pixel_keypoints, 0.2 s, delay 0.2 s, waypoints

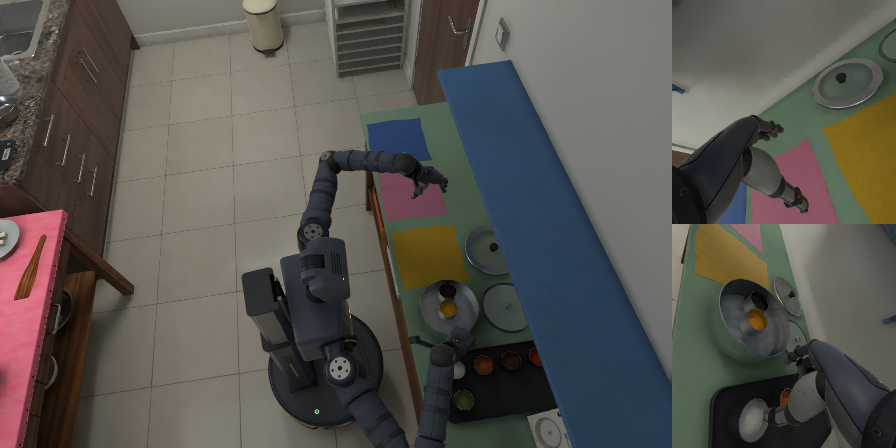R 389 396 1460, 27 57 78, 51 -77 38, 50, tips 15 3 125, 15 91 125, 6 43 74, -10 40 66, -21 39 60. L 346 -116 1696, 6 50 86, -97 23 -7, 96, tips 15 12 123, 21 -106 124, 4 -106 125, -13 -107 122, -28 -104 102. Base. Camera 2378, -6 -50 -86

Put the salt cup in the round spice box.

R616687497616724495623689500t500500500i500500500m500500500r500500499l500500500 L595424500576458500606447500
